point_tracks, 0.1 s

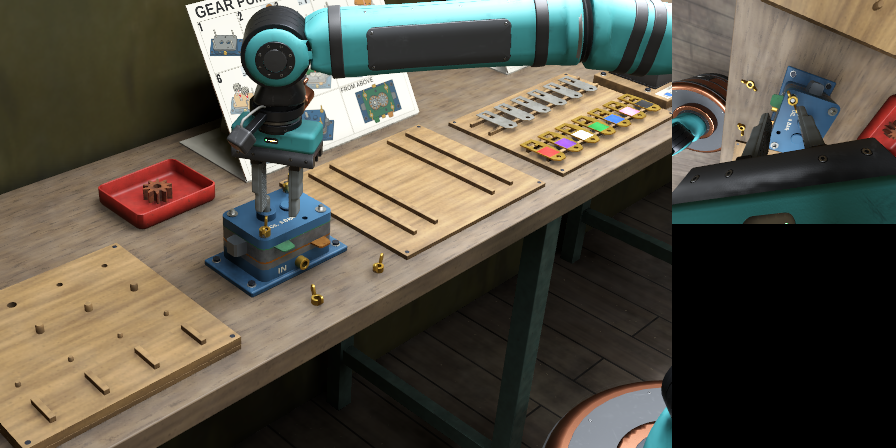R -79 -27 1308, -3 85 52, -96 -16 21, 36. Camera 795, 3 -85 -53
0: (276.2, 122.1, 1.245)
1: (296.4, 206.0, 1.302)
2: (256.9, 199.5, 1.314)

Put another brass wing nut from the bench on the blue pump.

0: (297.8, 119.5, 1.249)
1: (316.0, 197.2, 1.319)
2: (278.5, 202.6, 1.305)
